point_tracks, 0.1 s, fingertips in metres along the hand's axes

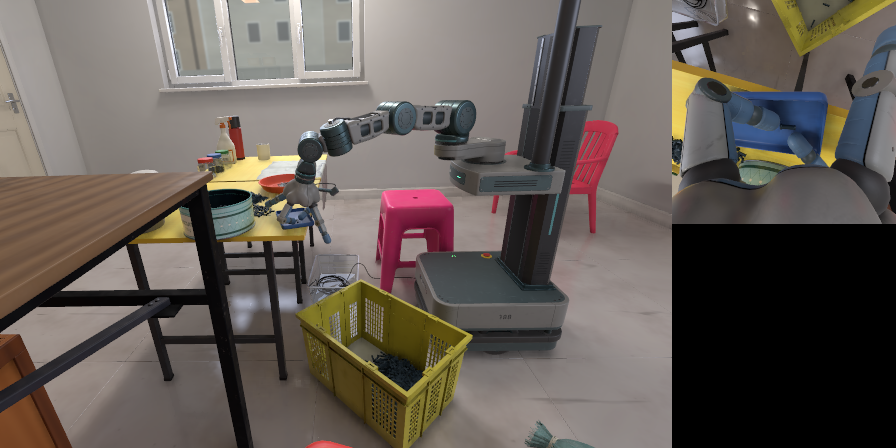R -126 4 1061, -22 83 51, -57 32 -76, 21, tips 0 -20 127, 124 0 138, 0 20 127, -124 0 138. Camera 997, -3 -93 -36
0: (301.2, 190.7, 0.999)
1: (299.0, 222.2, 1.076)
2: (290.5, 226.3, 1.045)
3 thumb: (0.000, -0.020, 0.127)
4 index: (0.124, 0.000, 0.138)
5 middle: (0.000, 0.020, 0.127)
6 ring: (-0.124, 0.000, 0.138)

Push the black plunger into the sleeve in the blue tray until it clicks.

0: (301.3, 191.3, 1.000)
1: (298.7, 222.8, 1.076)
2: (291.0, 226.6, 1.048)
3 thumb: (0.000, -0.016, 0.128)
5 middle: (0.000, 0.016, 0.128)
6 ring: (-0.124, 0.000, 0.139)
